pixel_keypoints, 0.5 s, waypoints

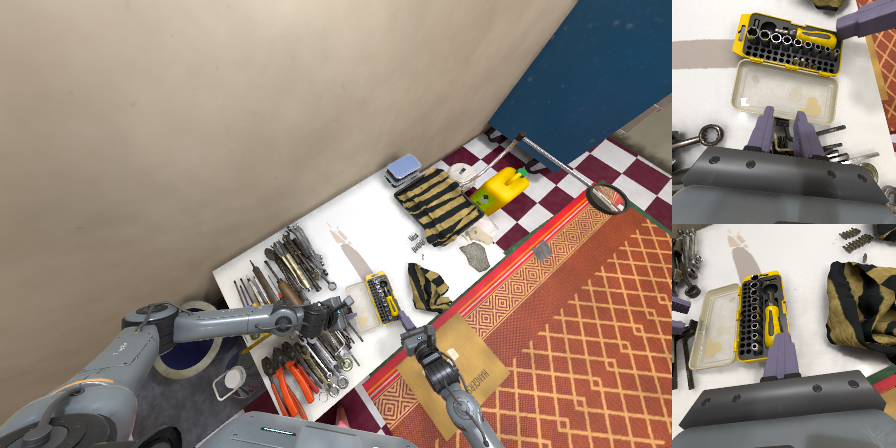R 231 321 780, -24 -41 88, 95 -29 13, 0. L 49 299 782, 56 17 81, 31 87 -39, 30. Base. Camera 881, 0 -41 -91

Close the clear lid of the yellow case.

R585683505562639506568636506 L493635521515638518511617518
